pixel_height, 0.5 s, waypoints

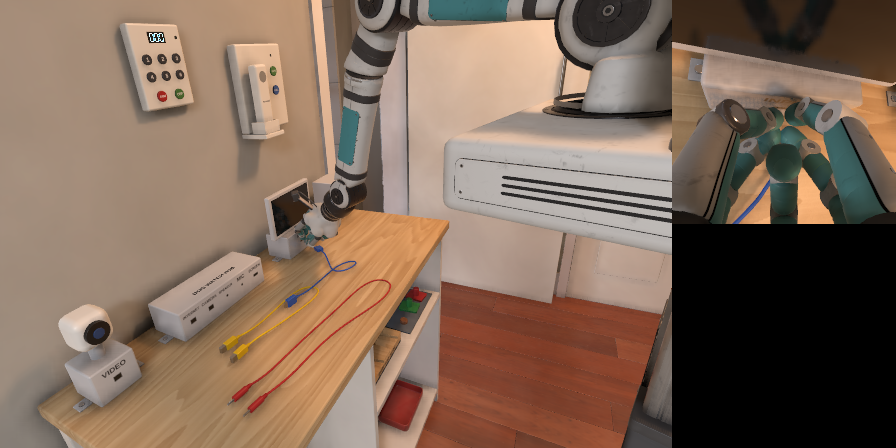R -119 461 996, -49 69 54, 87 33 37, 12, tips 0 -15 146, 16 -7 148, 0 6 147, 13 -17 94, -10 -3 146. Base. Camera 512, -3 39 92, 100 9 0

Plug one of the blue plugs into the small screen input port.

R308236050500500500505t500500501i498501499m509506502r500500500l491497501 B500500500
